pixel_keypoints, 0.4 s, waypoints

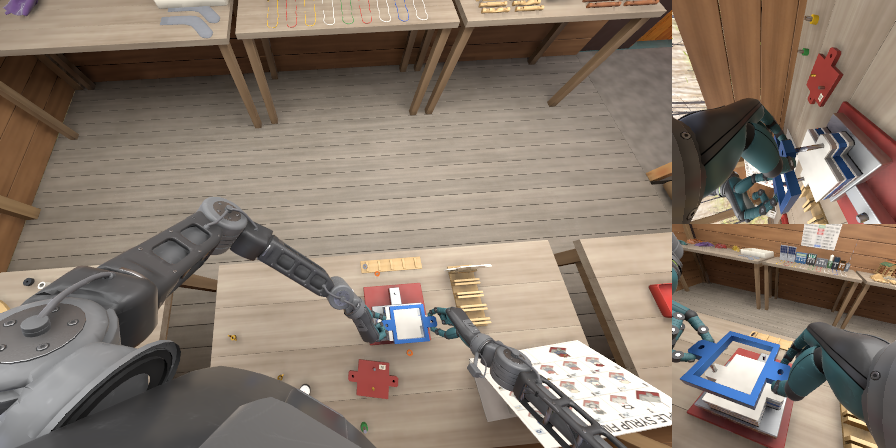R 309 310 765, -44 33 83, -7 -94 34, 15, tips 17 26 124, 17 67 125, 6 45 63, -10 43 56. L 152 323 764, 76 16 63, -8 -94 34, 14, tips 15 -26 124, 16 -67 125, 7 -45 63, -10 -43 55. Base. Camera 995, 0 -33 -94

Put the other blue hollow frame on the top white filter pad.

R627643514595648515593638508t503531488i504467486m500500500r500500500 L520655512546644507546655514t503471489i504530488m500500501r500500500
